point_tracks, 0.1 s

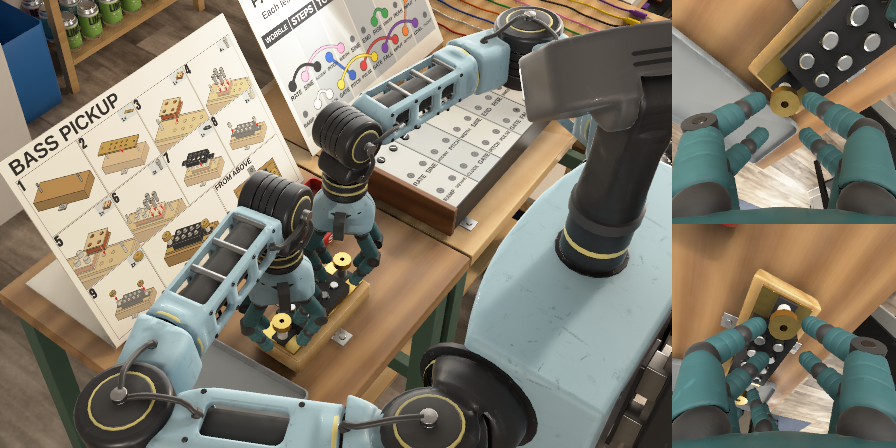R 7 59 1228, -3 77 64, 99 12 -9, 29, tips 18 -23 131, 19 23 131, -19 22 131, -19 -22 131. L -70 138 1153, 0 73 69, 98 -12 13, 30, tips 19 23 131, 19 -23 131, -19 -23 131, -19 23 130. Base. Camera 1016, 1 -68 -73
0: (343.1, 197.4, 1.151)
1: (322.2, 262.7, 1.230)
2: (357.2, 267.0, 1.226)
3: (0.018, -0.023, 0.131)
4: (0.019, 0.023, 0.131)
5: (-0.019, 0.022, 0.131)
6: (-0.019, -0.022, 0.131)
10: (278.2, 265.0, 1.071)
11: (300.8, 325.6, 1.157)
12: (263.2, 330.8, 1.150)
13: (0.019, 0.023, 0.131)
14: (0.019, -0.023, 0.131)
15: (-0.019, -0.023, 0.131)
16: (-0.019, 0.023, 0.130)
base: (0.000, 0.000, 0.000)

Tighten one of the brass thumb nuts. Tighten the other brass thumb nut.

0: (344.5, 198.4, 1.150)
1: (332.0, 270.5, 1.221)
2: (362.7, 257.9, 1.238)
6: (-0.019, -0.023, 0.131)
10: (280.6, 261.9, 1.074)
11: (302.6, 313.3, 1.170)
12: (276.3, 335.9, 1.144)
13: (0.019, 0.024, 0.131)
15: (-0.019, -0.023, 0.130)
16: (-0.019, 0.023, 0.131)
